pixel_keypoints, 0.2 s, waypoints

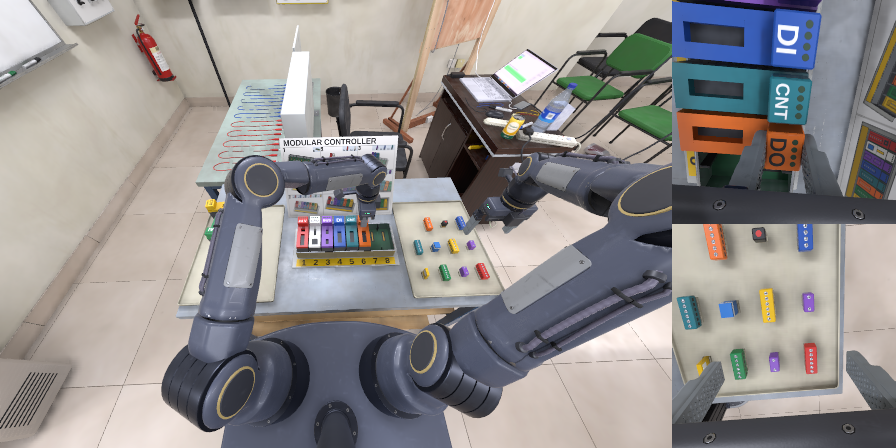R 448 16 663, 0 58 81, 100 -3 2, 110. L 95 -16 785, 1 57 82, -3 -82 57, 29. Base. Head -2 54. Camera 729, 0 -58 -81

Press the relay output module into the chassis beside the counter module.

R675467498628508499670506499 L529456499525489489527494510 B500500500
